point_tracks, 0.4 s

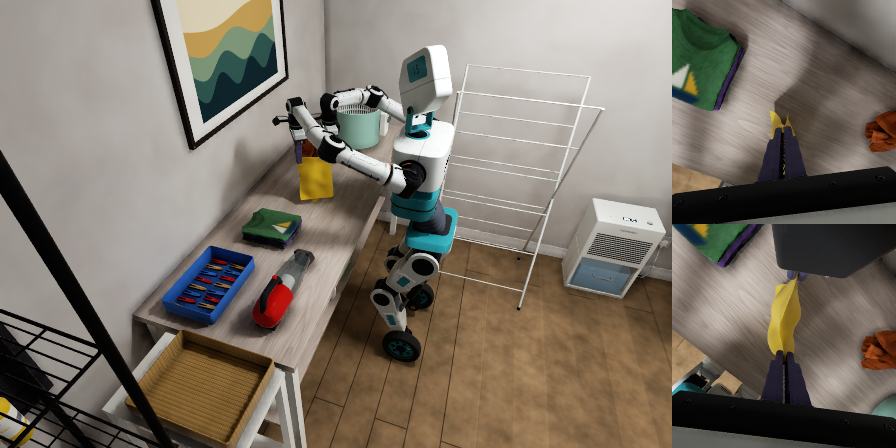R -34 -307 1804, -3 74 67, -26 -65 71, 4. L -164 -284 1776, 0 73 68, -26 -66 71, 3. Base. Camera 1111, 0 -78 -62
0: (327.9, 131.3, 1.724)
1: (328.1, 156.5, 1.795)
2: (326.8, 153.7, 1.813)
10: (296.4, 135.2, 1.694)
11: (297.6, 157.6, 1.784)
12: (298.6, 160.5, 1.767)
base: (0.000, 0.000, 0.000)

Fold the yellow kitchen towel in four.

0: (325.5, 129.9, 1.731)
1: (325.4, 154.6, 1.807)
2: (323.5, 152.3, 1.819)
10: (294.9, 136.5, 1.681)
11: (294.8, 158.6, 1.773)
12: (297.1, 161.7, 1.756)
